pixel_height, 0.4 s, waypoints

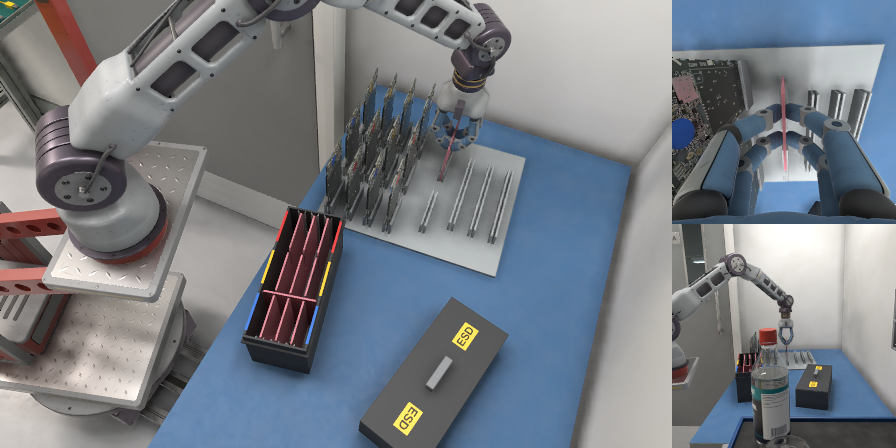R 240 814 740, 0 100 0, 93 0 -37, 0, tips 18 -7 146, 18 7 146, -18 7 146, -18 -6 146. Base. Camera 916, 0 84 54, 100 0 0

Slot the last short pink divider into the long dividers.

R456121148t500512494i500482491m500481490r500520490
